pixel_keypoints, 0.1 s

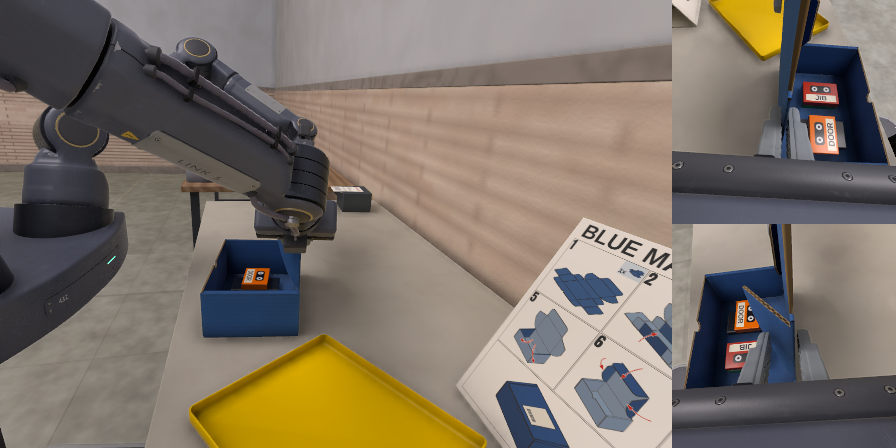R -67 23 616, -11 30 95, 99 4 10, 26. L -82 -38 796, 3 82 -58, -99 -4 -10, 5. Base. Camera 397, 6 -95 -32

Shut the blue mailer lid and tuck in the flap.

R462461458444509459478511461 L463412499456472499465472499 B500500500
